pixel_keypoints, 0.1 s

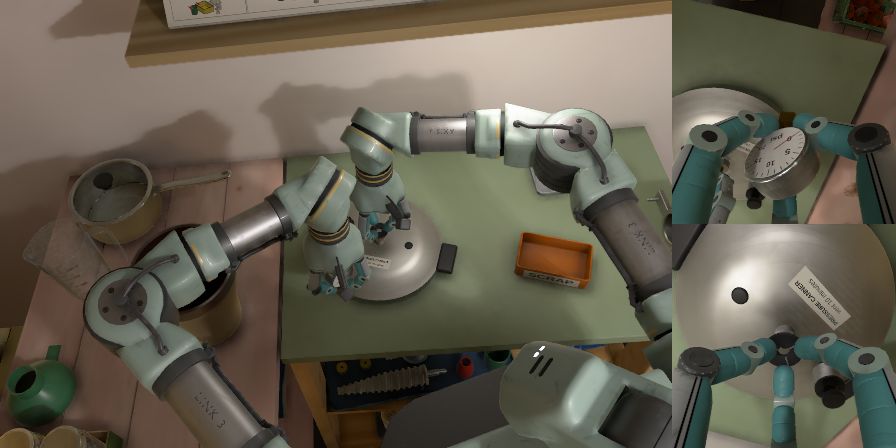R 78 3 1068, 10 57 82, -99 2 11, 18, tips 0 -16 145, 16 9 146, -15 8 146. L 6 94 965, 10 57 81, -73 60 -33, 15, tips 0 17 146, 13 -6 146, -13 -6 146. Base. Camera 962, -10 -57 -82

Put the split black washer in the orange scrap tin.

R544432485553494487541494485t500503499i494497498m507496497 L495523500498589502507577497t500484492i486513490m514510492 B500500500
